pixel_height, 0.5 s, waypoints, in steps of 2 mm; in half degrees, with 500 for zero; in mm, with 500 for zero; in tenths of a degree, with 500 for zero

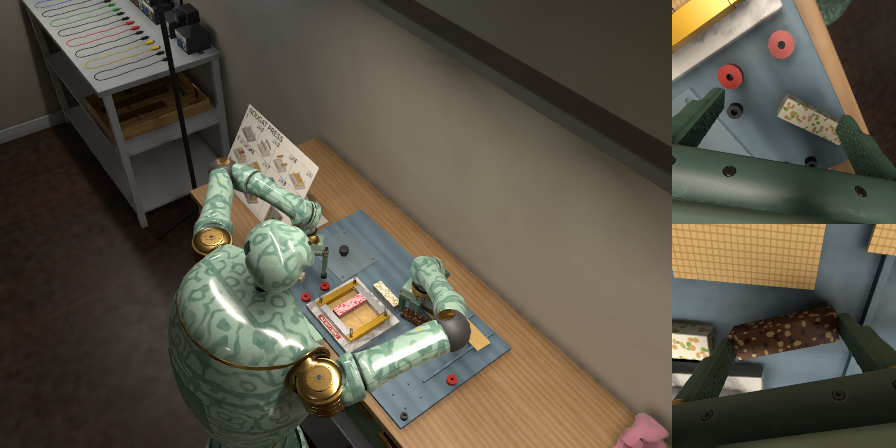R 274 1455 1055, 0 100 0, 80 0 -59, 100. L -64 1399 1191, -3 99 -10, -99 -2 11, 110. Base. Camera 2354, 2 71 70, 100 -2 0

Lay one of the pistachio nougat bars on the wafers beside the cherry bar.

R417315450500501500497 L288263462496530499501 B500500500
